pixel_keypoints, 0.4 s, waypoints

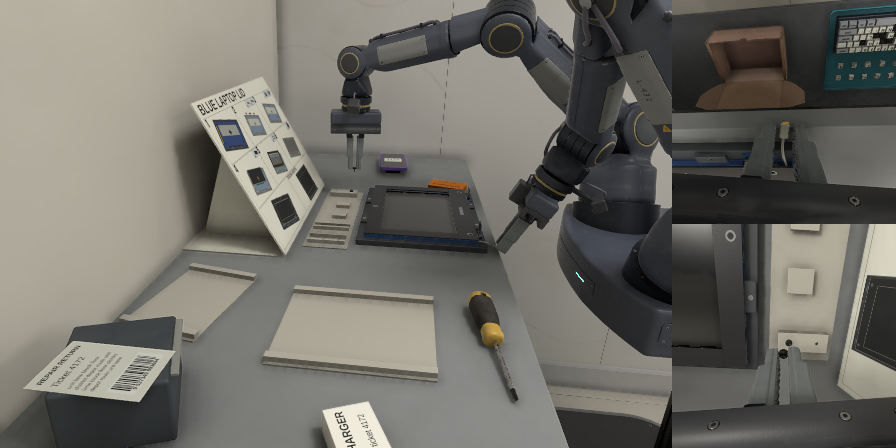R 43 -139 1177, -1 93 38, -100 -1 0, 8. L 308 35 936, -44 77 47, -31 36 -88, 16. Base. Camera 396, 1 -93 -37

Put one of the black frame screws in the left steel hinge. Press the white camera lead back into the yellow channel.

R542336451543418454534418451 L707445497666528498666517498 B500500500
